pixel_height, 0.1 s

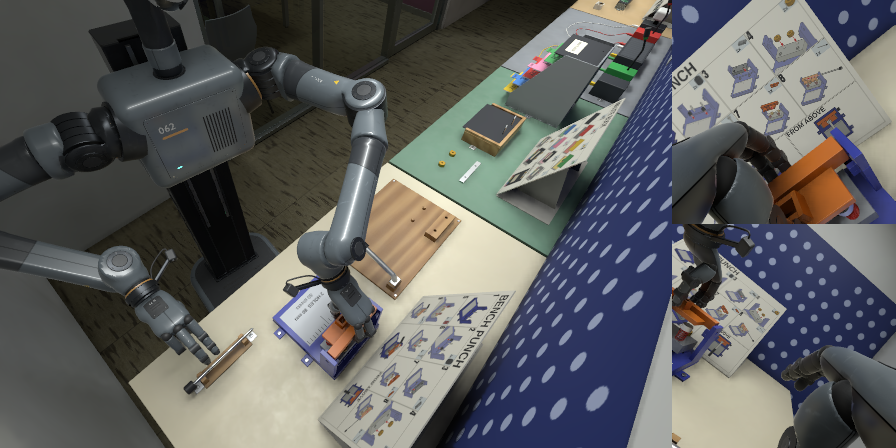R -266 735 224, 37 87 -33, 65 -50 -58, 96, tips 17 -13 122, 29 106 123, 6 107 125, -13 40 67. L 57 757 271, 0 100 0, -76 0 66, 47, tips 17 -14 124, 26 -78 125, 6 -78 124, -14 -43 56. Base. Camera 874, 3 80 59, 100 -4 0

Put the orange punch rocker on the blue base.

R197340140t500500500i500500500m500500500r500500500 L347325110500500500485t503467492i499517497m500517495r500500500 B500500500
